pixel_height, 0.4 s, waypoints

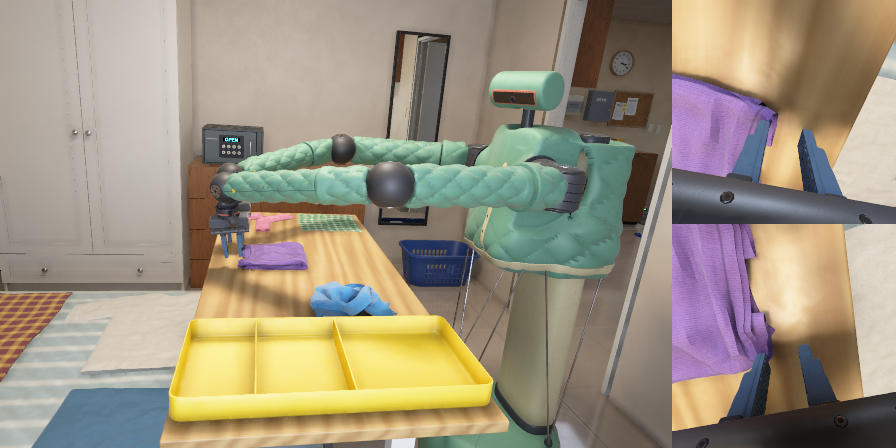R -301 495 1462, 12 99 -9, -98 11 -16, 30. L -280 493 1320, 10 99 10, -98 11 -15, 30. Base. Camera 546, 2 28 96, 100 -7 0

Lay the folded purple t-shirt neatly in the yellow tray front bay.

R244235060499500508500 L241249062500500508500 B500500500
